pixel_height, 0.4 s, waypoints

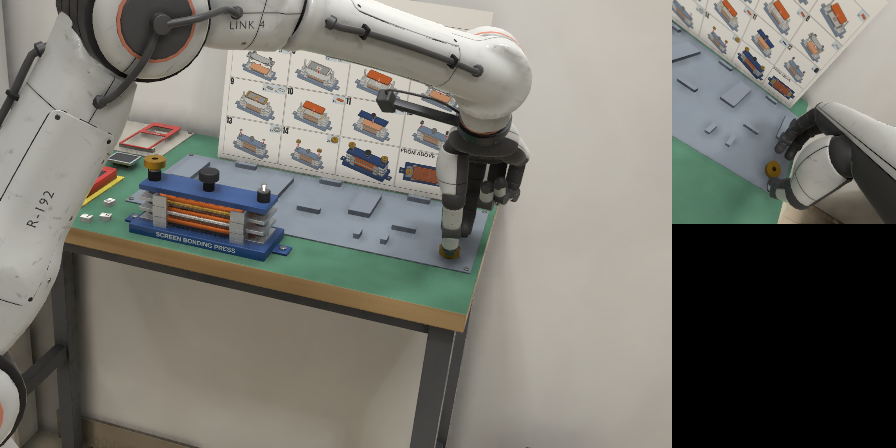R 206 482 1023, 1 100 0, 28 0 96, 41, tips 21 35 177, 34 97 178, 9 97 178, -14 57 94, -30 56 84. Base. Camera 523, 4 43 90, 100 -9 0

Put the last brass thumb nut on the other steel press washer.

R451241022500500500499t500500500i500500500m500500500r500500500l500500500 B500500500
